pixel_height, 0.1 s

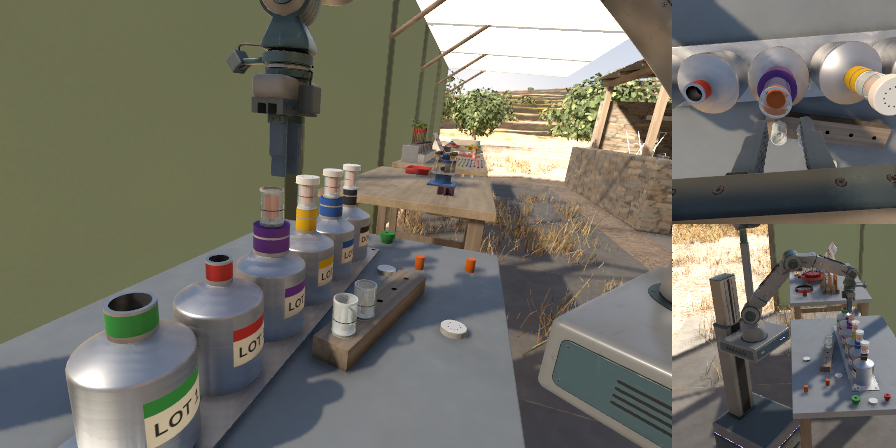R -70 69 535, 0 100 0, 35 0 94, 31. Base. Camera 338, 2 27 96, 100 -6 0

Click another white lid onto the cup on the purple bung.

R318177255500500500500 B500500500
